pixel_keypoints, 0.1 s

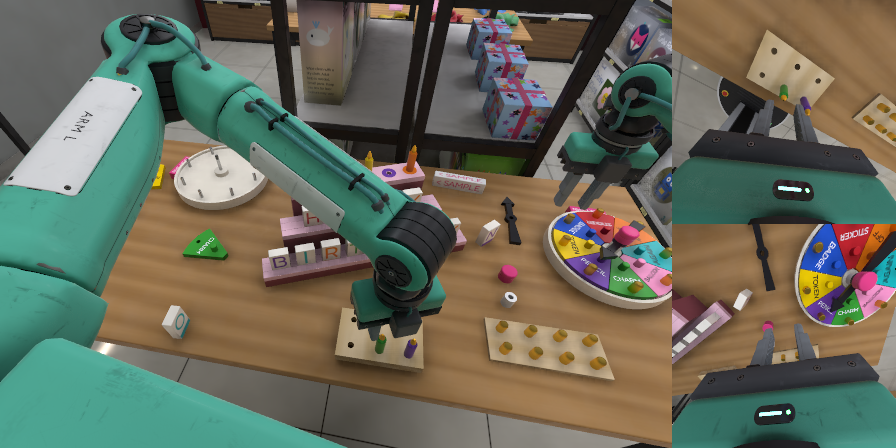R 427 -44 590, 1 68 74, 98 15 -15, 30. L 77 160 498, -1 66 75, 98 -15 15, 30. Base. Camera 1389, 0 -67 -74

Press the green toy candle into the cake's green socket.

R775378499 L561596508565651506533660507 B500500500
